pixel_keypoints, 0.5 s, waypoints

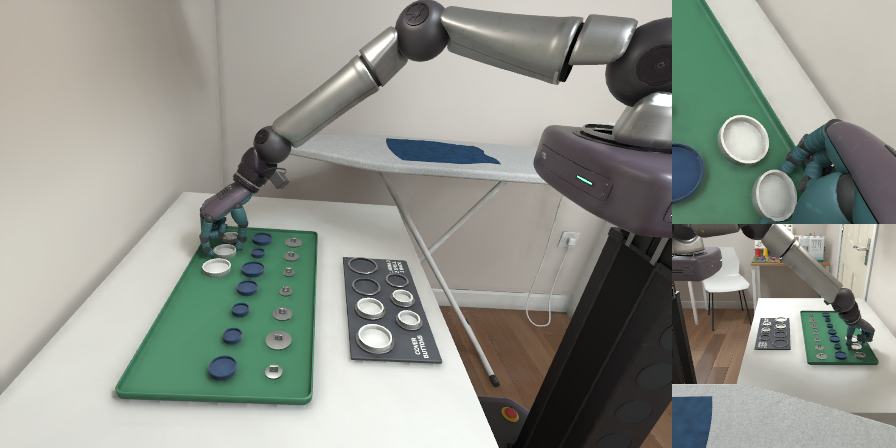R -234 49 796, -8 90 44, -85 17 -50, 29, tips 15 16 124, 15 75 125, 7 44 74, -10 40 66, -21 39 60. Camera 433, 8 -89 -44

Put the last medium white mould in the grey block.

R385454500395532495380536505t500511499i501490498m500500496r500500496l501500497
